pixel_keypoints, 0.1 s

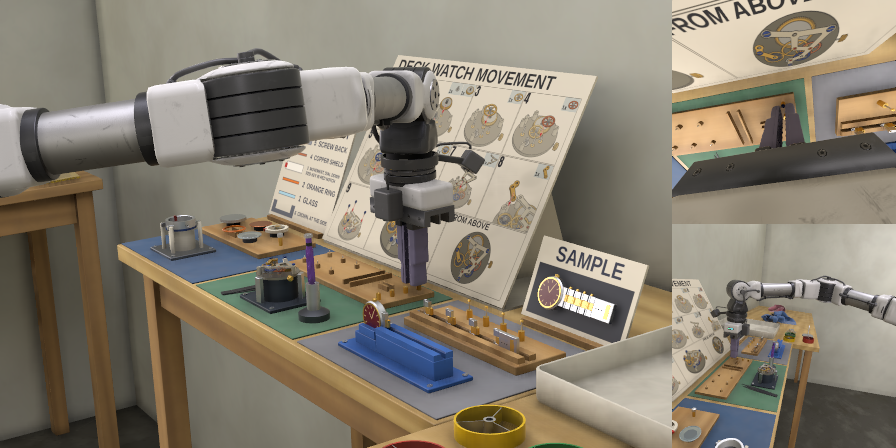R 97 62 1391, 5 97 25, 55 18 -81, 7. Base. Camera 1281, -5 -97 -25

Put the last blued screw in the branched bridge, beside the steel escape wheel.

R573436501569572502584581499
